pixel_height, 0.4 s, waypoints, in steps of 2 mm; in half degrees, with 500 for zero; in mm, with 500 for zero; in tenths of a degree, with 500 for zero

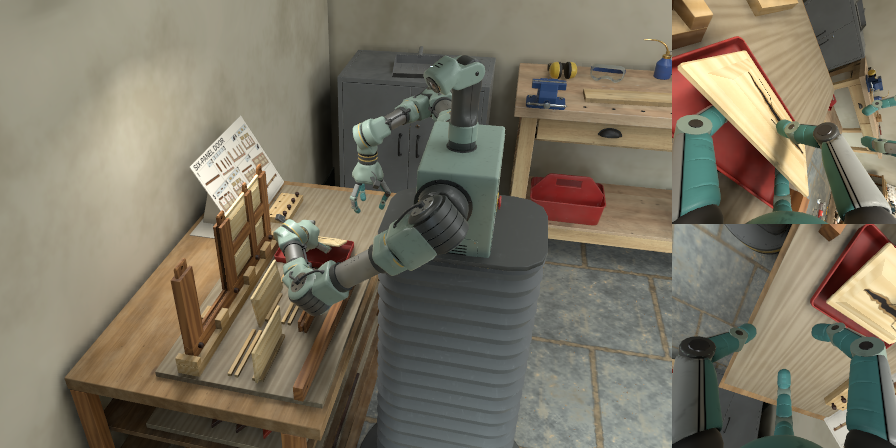R 73 1036 1757, 0 100 0, -97 0 26, 72, tips 0 -44 147, 38 22 146, -38 22 147. L -97 1101 1679, 23 53 82, 14 -85 51, 56, tips 0 -2 141, 43 -31 147, -43 -30 147. Base. Camera 2012, -1 53 85, 100 3 0

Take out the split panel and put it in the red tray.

R367203488500500500499t500500501i500500500m500499500 L313240445500500500501t500493495i499506500m501506500 B500500500
